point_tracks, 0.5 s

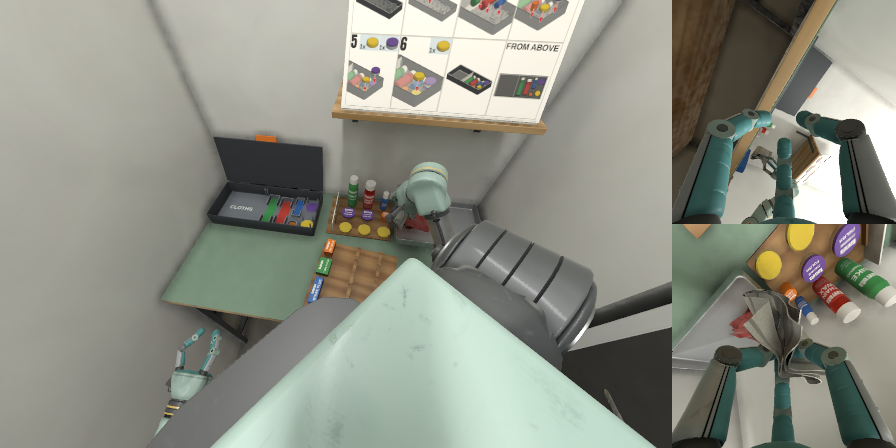R 221 -67 747, 9 8 99, -21 -97 10, 4, tips 0 -10 142, 8 4 143, -10 3 143. L -362 320 671, 12 -78 61, -87 -38 -32, 33, tips 0 25 147, 21 -12 147, -22 -12 147. Base. Head -42 52. Camera 1538, 0 -61 -79
0: (413.2, 194.3, 0.628)
1: (405.0, 205.6, 0.746)
2: (403.2, 198.4, 0.748)
3: (0.000, -0.010, 0.142)
4: (0.008, 0.004, 0.143)
5: (-0.010, 0.003, 0.143)
10: (188.2, 384.8, 0.598)
11: (199.3, 332.3, 0.662)
12: (218.6, 336.4, 0.680)
13: (0.000, 0.025, 0.147)
14: (0.021, -0.012, 0.147)
15: (-0.022, -0.012, 0.147)
base: (0.000, 0.000, 0.000)
head: (-0.733, 0.908)

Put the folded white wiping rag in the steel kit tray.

0: (417.3, 194.6, 0.626)
1: (409.2, 207.3, 0.743)
2: (406.8, 197.0, 0.747)
3: (0.000, 0.007, 0.132)
4: (-0.017, -0.010, 0.123)
5: (0.016, -0.009, 0.123)
10: (188.2, 384.8, 0.598)
11: (199.2, 332.3, 0.662)
12: (218.6, 336.5, 0.679)
